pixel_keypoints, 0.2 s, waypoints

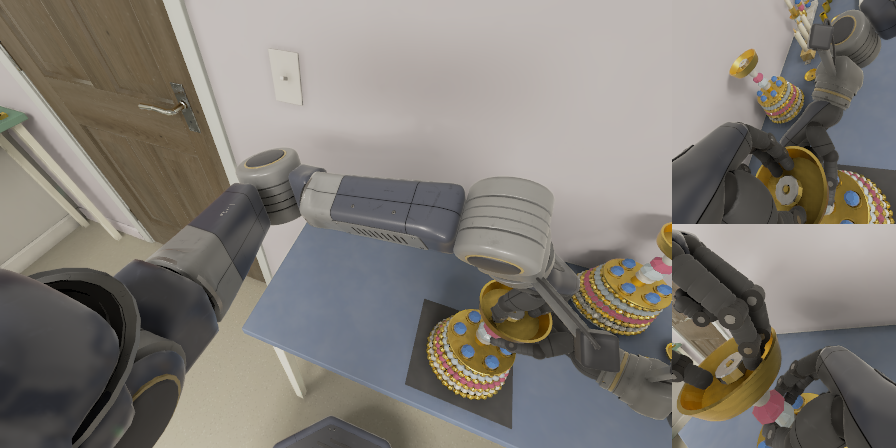R 263 173 487, -91 19 37, 11 -76 65, 22, tips 18 28 124, 24 64 125, 7 67 125, -10 43 56, -22 42 51. L 256 122 420, 1 65 76, -96 22 -18, 38, tips 15 -20 124, 23 -73 126, 6 -74 126, -10 -41 66, -21 -39 60. Base. Camera 628, 0 -65 -76

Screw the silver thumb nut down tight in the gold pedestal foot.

R743649507658669518654645498t491513496i500496499m499491497r500499500l500500500 L728558504663634502693618503t500500500m500500500r500500500l500500500 B500500500
